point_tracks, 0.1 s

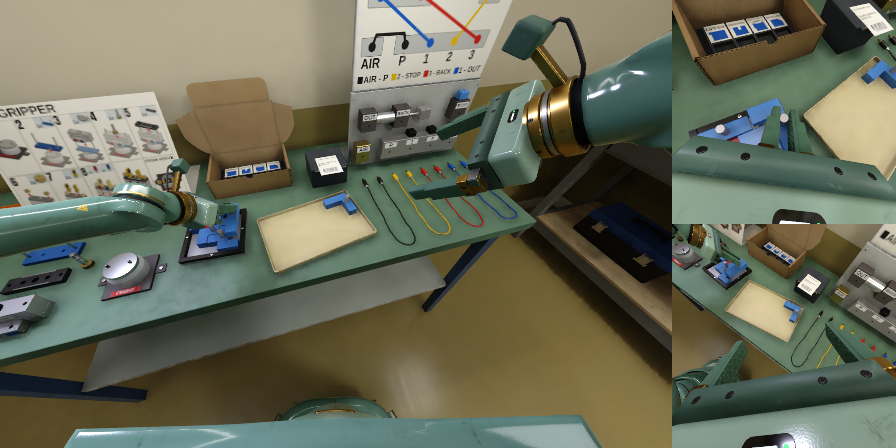R 145 -95 332, -52 3 86, 47 -83 31, 110. L -280 -44 584, 28 -9 96, 92 30 -25, 12. Base. Camera 498, 0 -65 -76
0: (536.9, 127.1, 0.230)
1: (417.4, 193.8, 0.312)
2: (446.4, 128.8, 0.353)
10: (185.3, 207.0, 0.470)
11: (232.5, 207.9, 0.581)
12: (222.8, 204.5, 0.588)
base: (0.000, 0.000, 0.000)

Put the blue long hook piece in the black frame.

0: (537.1, 127.2, 0.230)
1: (417.5, 193.8, 0.312)
2: (446.5, 128.8, 0.353)
10: (185.5, 207.8, 0.471)
11: (230.9, 208.0, 0.583)
12: (224.8, 205.8, 0.588)
